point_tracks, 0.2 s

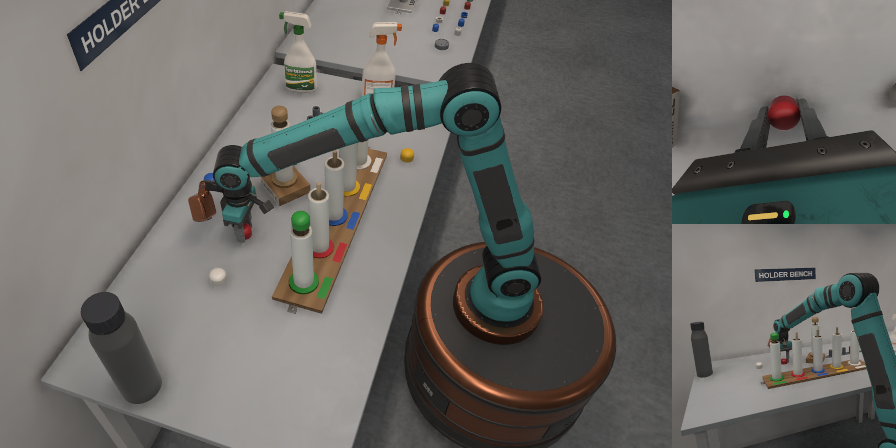R -241 18 1500, 0 67 74, -26 72 -65, 39. Base. Camera 1145, 1 -67 -74
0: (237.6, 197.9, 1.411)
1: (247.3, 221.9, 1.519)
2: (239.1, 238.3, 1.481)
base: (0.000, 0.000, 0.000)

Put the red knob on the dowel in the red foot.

0: (239.0, 192.5, 1.395)
1: (247.6, 218.5, 1.500)
2: (240.9, 232.2, 1.468)
